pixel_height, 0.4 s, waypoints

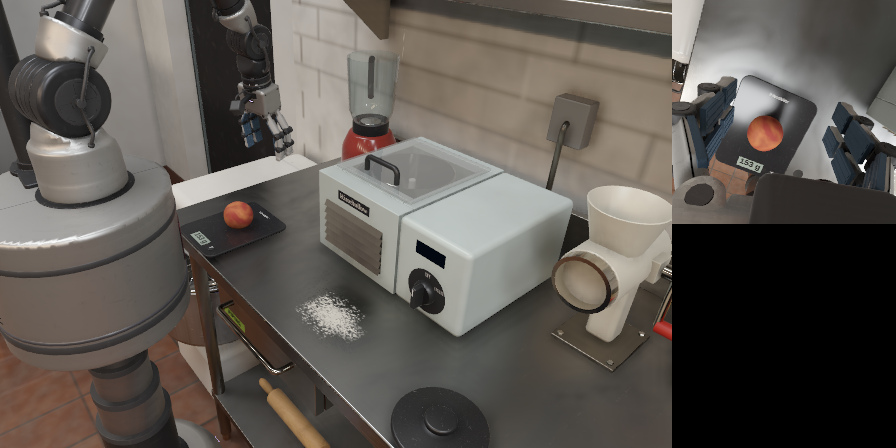R -161 486 1161, 7 98 16, 75 5 -65, 95. Camera 687, 0 52 85, 100 0 0

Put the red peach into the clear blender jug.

R238185118466488520499
